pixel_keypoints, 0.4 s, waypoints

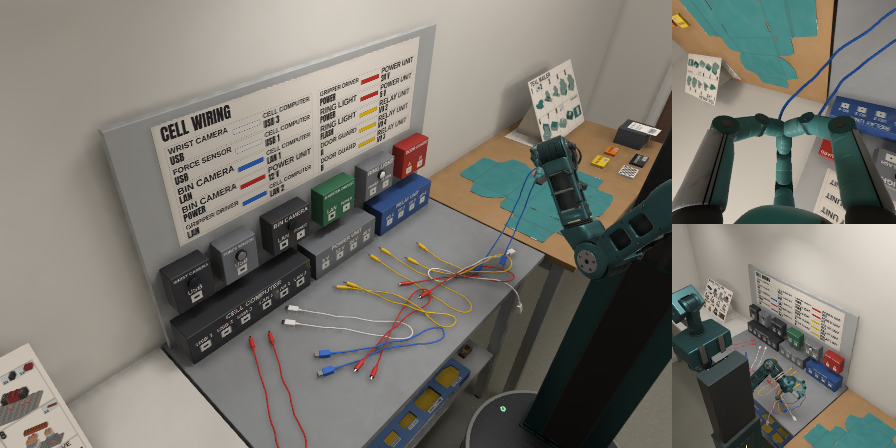R 583 -162 1353, -2 7 100, -99 12 -3, 0, tips 0 -7 138, 6 4 137, -8 4 139. Base. Camera 976, 1 -79 -61

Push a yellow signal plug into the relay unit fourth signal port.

R718405531703424528694425527t500514488i482490483m520488482 B499500500
